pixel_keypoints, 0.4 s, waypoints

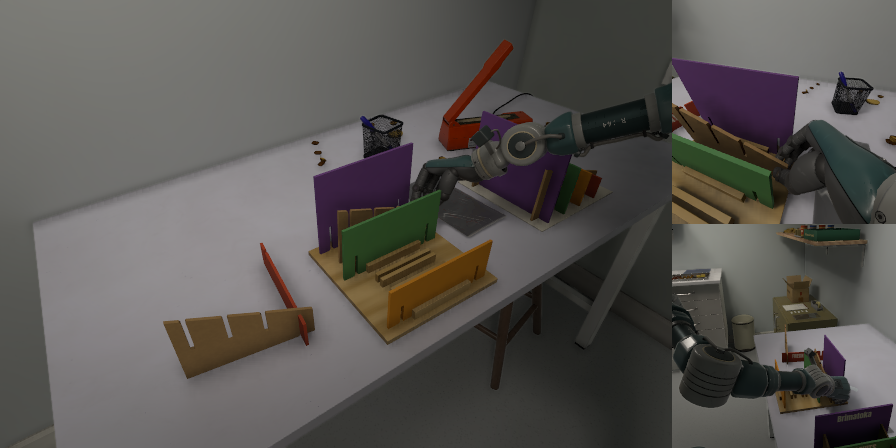R 165 -30 831, -46 84 28, -56 -52 64, 2, tips 15 36 124, 22 53 125, 4 53 125, -13 47 122, -28 49 110. Base. Camera 544, -4 -79 -61

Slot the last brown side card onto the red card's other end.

R623391510593474512587468507t500503499i500498499m500499500r500500500l500500500 B500500500
